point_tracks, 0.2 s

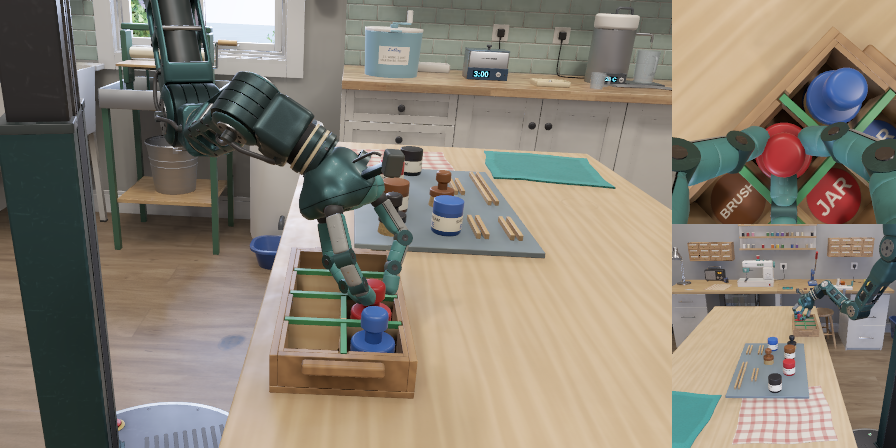R 39 72 670, 30 95 -3, -94 29 -17, 22, tips 0 -20 152, 17 10 152, -16 9 152. Base. Camera 1251, 4 -93 -35
0: (337.6, 185.3, 0.674)
1: (387.4, 281.6, 0.673)
2: (352.3, 293.3, 0.666)
3: (0.000, -0.020, 0.152)
4: (0.017, 0.010, 0.152)
5: (-0.016, 0.009, 0.152)
base: (0.000, 0.000, 0.000)

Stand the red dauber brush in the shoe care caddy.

0: (337.2, 186.8, 0.675)
1: (380.9, 284.9, 0.673)
2: (358.3, 292.5, 0.669)
3: (0.000, -0.007, 0.146)
4: (0.002, -0.001, 0.144)
5: (-0.002, 0.000, 0.145)
